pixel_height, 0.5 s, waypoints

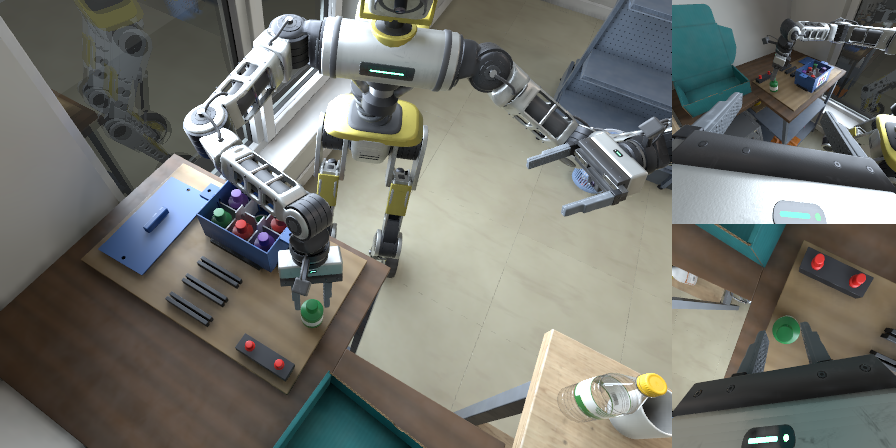R -8 728 279, 4 94 -33, -99 0 -12, 46. L 400 517 419, -93 32 -20, -15 17 97, 110. Base. Camera 837, 4 85 53, 100 -5 0

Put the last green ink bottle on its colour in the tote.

R311303090500500500500 L550183320
